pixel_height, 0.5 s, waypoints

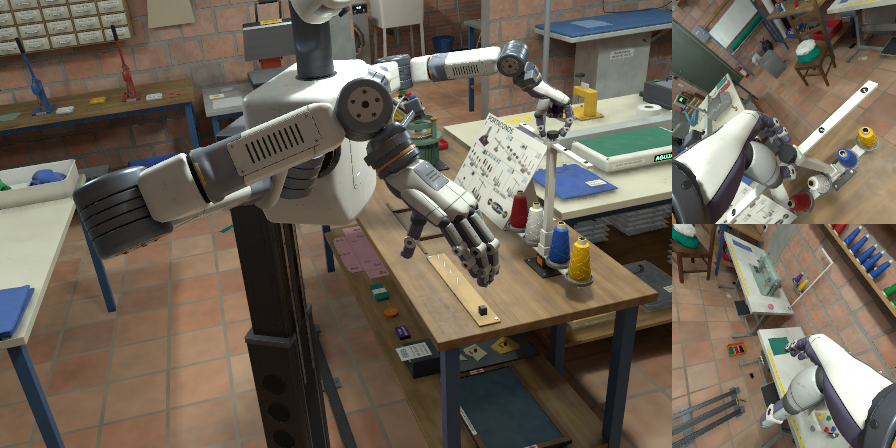R 105 415 716, 0 100 -1, 83 0 -56, 96, tips 15 -12 123, 21 106 124, 4 106 125, -13 107 122, -28 104 102. L 516 562 1589, 0 100 -1, -100 0 2, 33, tips 15 -23 124, 24 -71 126, 6 -71 125, -10 -40 65, -22 -40 57. Base. Camera 976, -4 44 90, 100 10 0

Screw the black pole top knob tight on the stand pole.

R447258561t500500500 L552130413500387501501t500500500i500500500m500500500r500500501l500500500 B500500500
